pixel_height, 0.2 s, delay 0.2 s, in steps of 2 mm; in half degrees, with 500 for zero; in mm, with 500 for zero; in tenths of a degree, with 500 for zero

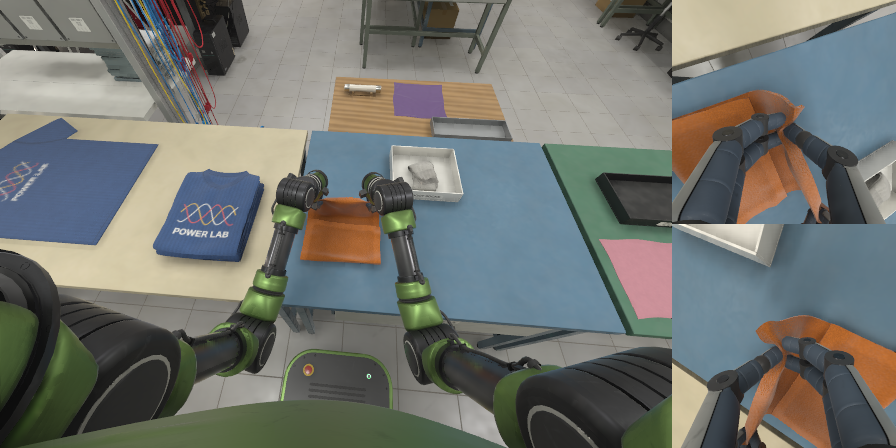R 113 696 512, 3 95 32, 40 28 -87, 0, tips 0 -9 145, 12 6 146, -12 6 146. L -58 700 524, 2 95 32, 47 -29 83, 0, tips 0 8 145, 12 -6 145, -12 -6 146. Base. Camera 1601, 0 85 52, 100 0 0

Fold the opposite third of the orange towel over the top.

R369229442528495495500t500529481i500477488m500477487 L314225441529505501500t500471481i500522488m500523488 B500500500
